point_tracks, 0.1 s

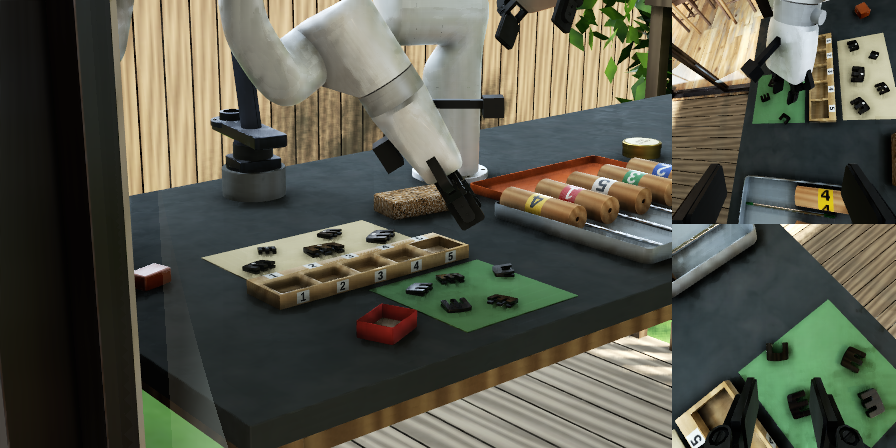R 154 -26 1365, 55 81 21, -4 28 -96, 43. L 259 -257 1472, -34 86 -38, -63 9 77, 89. Camera 1270, -1 -96 -29
0: (409.3, 119.7, 1.339)
1: (459.9, 194.8, 1.395)
2: (463.4, 208.5, 1.334)
10: (556.3, -43.4, 1.517)
11: (501.6, 36.4, 1.514)
12: (564.9, 17.7, 1.430)

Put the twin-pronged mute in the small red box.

0: (421.8, 139.6, 1.348)
1: (474.4, 209.6, 1.406)
2: (480.8, 224.3, 1.346)
10: (556.5, -43.2, 1.517)
11: (501.6, 36.4, 1.514)
12: (565.0, 17.7, 1.430)
